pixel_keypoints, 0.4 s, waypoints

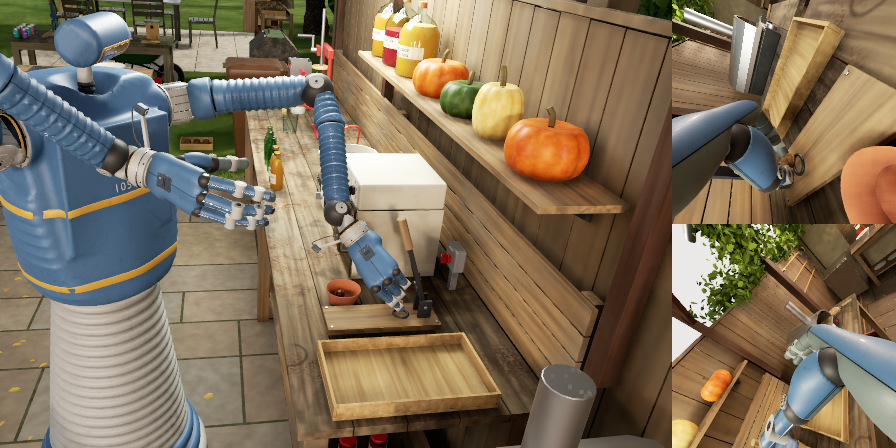R -188 -95 1305, 88 1 48, 40 51 -76, 154, tips 26 -17 196, 37 167 199, 7 168 200, -22 168 194. L 178 225 1730, 55 65 52, -30 -44 85, 9, tips 26 -50 198, 30 -98 200, 11 -72 101, -19 -69 90. Camera 1018, 7 -90 -44

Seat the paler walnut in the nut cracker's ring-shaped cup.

R363431500405410500428462500 L541586510561619507563625512t505472492i504527491m500500500r500500500
